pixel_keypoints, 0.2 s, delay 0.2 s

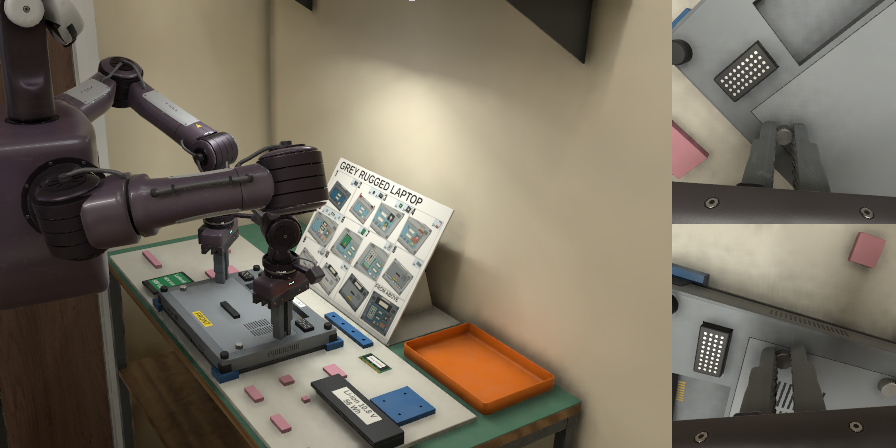R -103 203 1481, -1 93 36, -59 28 -75, 10. L -251 114 1705, -1 93 36, -20 35 -91, 12. Base. Camera 1564, 1 -93 -36

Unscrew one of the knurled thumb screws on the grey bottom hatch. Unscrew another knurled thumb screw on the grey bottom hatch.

R445570500444652499446660502 L384500500387578504384573496 B500500500
